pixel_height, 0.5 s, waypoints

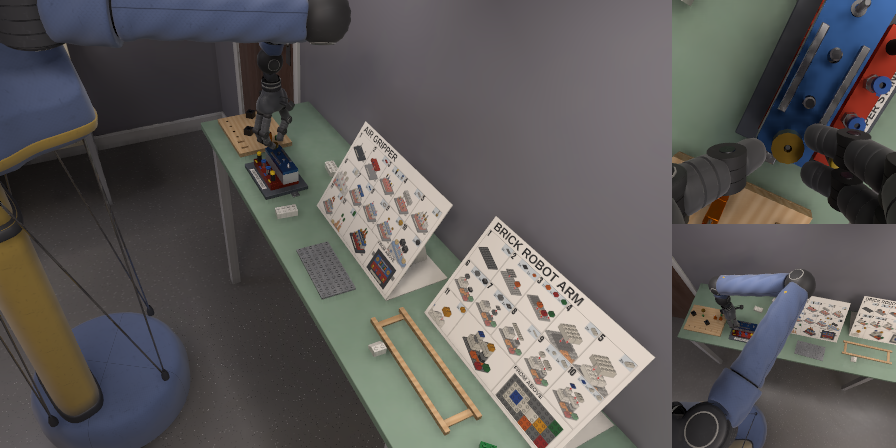R -169 895 1473, 1 100 0, -64 0 -77, 27, tips 0 -25 176, 15 24 178, -15 24 178. Base. Camera 1004, 2 65 76, 100 -4 0

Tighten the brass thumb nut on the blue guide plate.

R272138109499390500499t500500500i500500500m500500500 B500500500
